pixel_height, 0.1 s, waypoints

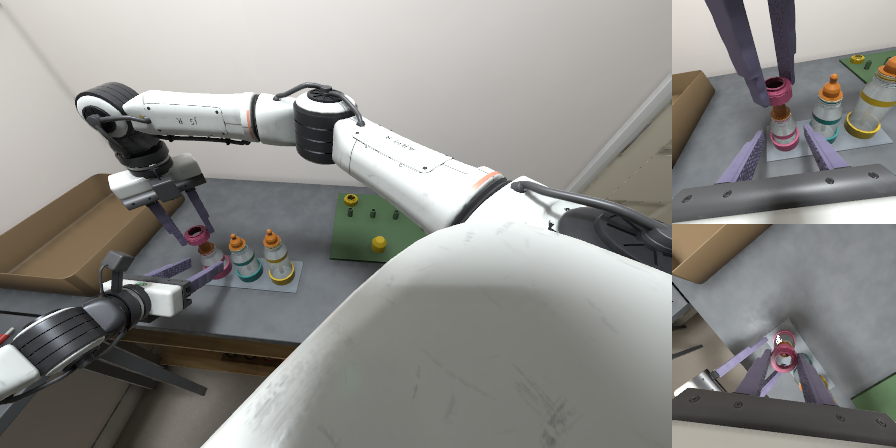R -317 373 340, -1 100 0, 76 1 65, 48. L -320 452 304, 9 57 81, 99 0 -12, 72. Base. Head -47 45. Camera 528, 0 71 70, 100 0 0

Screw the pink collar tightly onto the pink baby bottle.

R198236139499501500495 L204263070500500500500 B500500500 E501500
